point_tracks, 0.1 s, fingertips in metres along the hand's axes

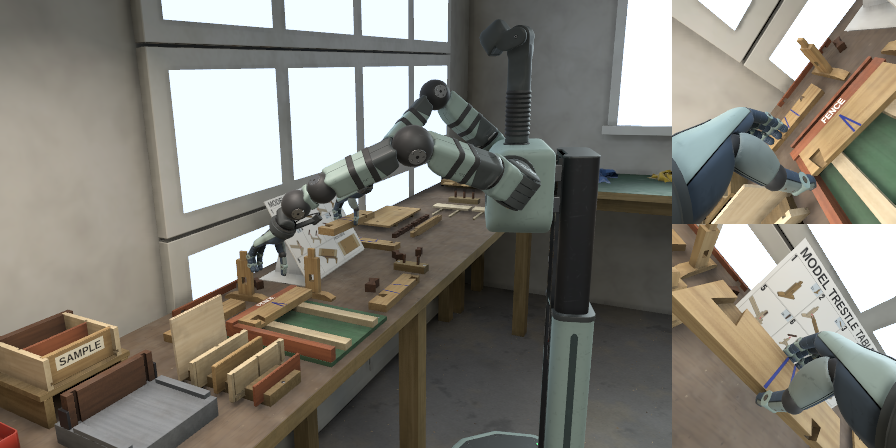R 33 -9 1805, 3 97 25, -86 -10 50, 49, tips 13 9 105, 17 70 106, 4 70 105, -10 71 102. L -162 112 1424, 2 97 25, 84 12 -52, 64, tips 13 -1 104, 18 -77 105, 3 -77 105, -11 -78 102. Base. Camera 642, -4 -97 -25
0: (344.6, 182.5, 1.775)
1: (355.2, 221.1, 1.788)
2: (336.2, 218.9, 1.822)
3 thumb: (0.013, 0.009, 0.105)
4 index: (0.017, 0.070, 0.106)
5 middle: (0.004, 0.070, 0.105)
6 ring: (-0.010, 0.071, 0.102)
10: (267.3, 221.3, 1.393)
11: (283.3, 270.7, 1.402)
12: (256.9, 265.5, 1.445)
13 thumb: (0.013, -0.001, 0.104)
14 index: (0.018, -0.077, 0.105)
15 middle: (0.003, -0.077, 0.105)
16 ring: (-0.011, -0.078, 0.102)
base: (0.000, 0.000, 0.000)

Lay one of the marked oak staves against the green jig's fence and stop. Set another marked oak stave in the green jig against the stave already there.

0: (344.4, 182.4, 1.775)
1: (353.0, 220.7, 1.791)
2: (338.0, 219.0, 1.819)
3 thumb: (0.014, 0.042, 0.097)
4 index: (0.017, 0.051, 0.103)
5 middle: (0.003, 0.060, 0.103)
6 ring: (-0.010, 0.066, 0.102)
10: (267.1, 221.4, 1.393)
11: (283.2, 270.8, 1.402)
12: (256.8, 265.5, 1.446)
16 ring: (-0.010, -0.078, 0.102)
base: (-0.001, 0.046, -0.002)
